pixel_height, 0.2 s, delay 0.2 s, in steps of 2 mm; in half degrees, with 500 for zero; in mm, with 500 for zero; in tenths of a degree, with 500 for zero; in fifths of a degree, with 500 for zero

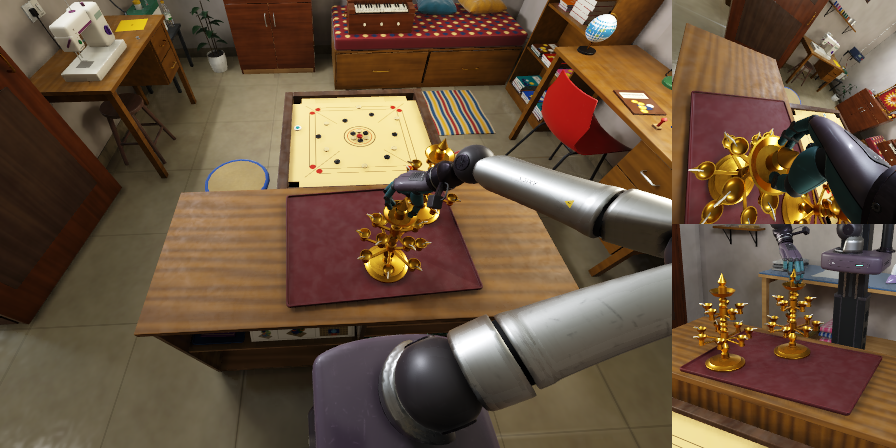R 173 622 492, 0 100 -1, -82 0 58, 42, tips 15 19 124, 24 75 125, 7 75 125, -10 40 66, -21 39 59. Base. Head -6 54. Camera 1716, 0 81 58, 100 0 0

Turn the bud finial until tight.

R407199580501500500499t500500500i500500500m500499500r500500500l500500499 B500500500 E500500
